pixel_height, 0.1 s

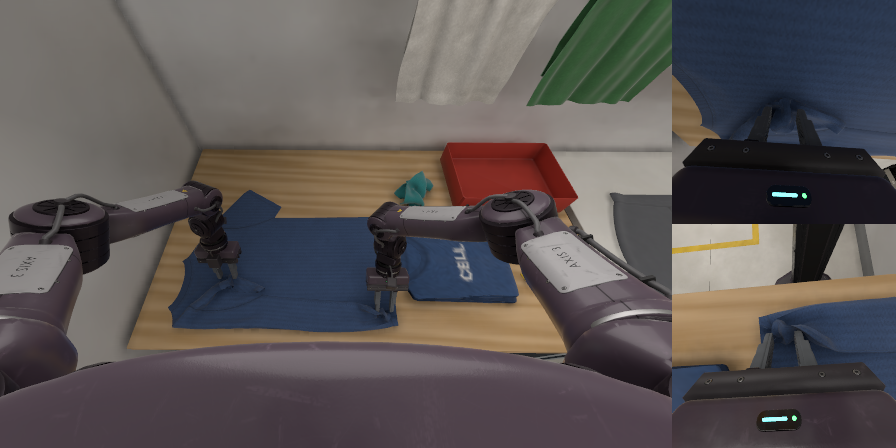R 141 780 199, 0 82 -57, -100 0 0, 30. L -335 778 297, 0 94 -33, 100 0 0, 36. Base. Head 0 58. Camera 820, 0 85 52, 100 0 0

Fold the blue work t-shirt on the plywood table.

R383307044516500500500 L225277046510500499500 B500500500
